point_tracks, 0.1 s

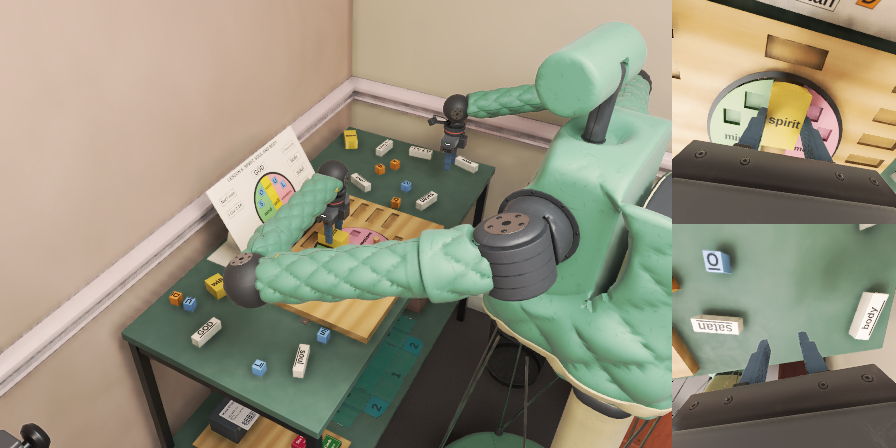R 385 -204 2086, 0 79 62, 46 -55 70, 40. L -7 31 1826, 0 79 62, 50 -54 68, 45. Base. Camera 1236, 0 -78 -62
0: (452.8, 131.6, 2.012)
1: (445.6, 167.0, 2.065)
2: (451.5, 158.5, 2.107)
10: (332.5, 200.6, 1.752)
11: (338.2, 227.4, 1.848)
12: (327.3, 239.4, 1.804)
base: (0.000, 0.000, 0.000)

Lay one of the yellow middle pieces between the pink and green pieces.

0: (461.5, 123.8, 2.053)
1: (452.7, 158.2, 2.109)
2: (461.4, 150.8, 2.147)
10: (332.5, 200.6, 1.751)
11: (337.3, 228.3, 1.844)
12: (328.1, 238.5, 1.807)
